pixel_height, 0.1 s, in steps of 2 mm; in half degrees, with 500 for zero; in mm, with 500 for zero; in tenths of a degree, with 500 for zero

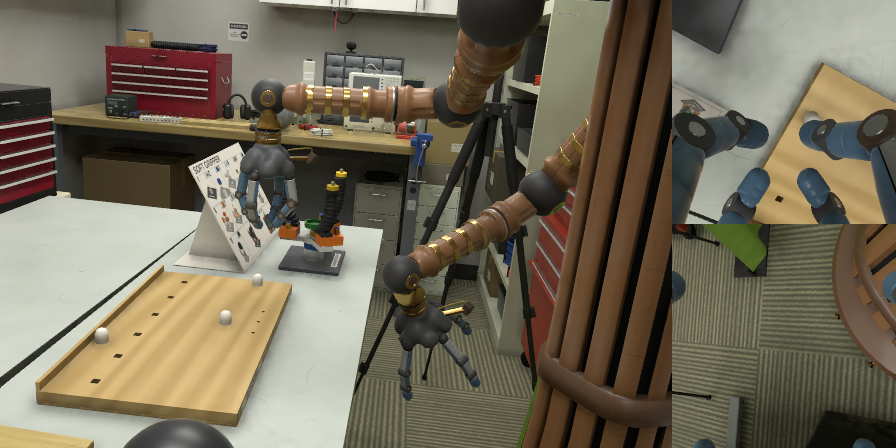R 289 691 1278, 42 85 30, -66 52 -54, 195, tips 0 -110 179, 109 0 179, 0 109 179, -109 0 179. L -139 398 1372, 0 100 1, 92 0 -38, 42, tips 0 31 179, 30 -1 179, 0 -31 179, -30 0 179. Base. Camera 1311, 2 28 96, 100 -7 0

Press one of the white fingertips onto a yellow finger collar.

R437360310500500500500i500500500m500500500r500500500 L261237437500500500501t500500500i499500500m500501500r500500500 B500500500
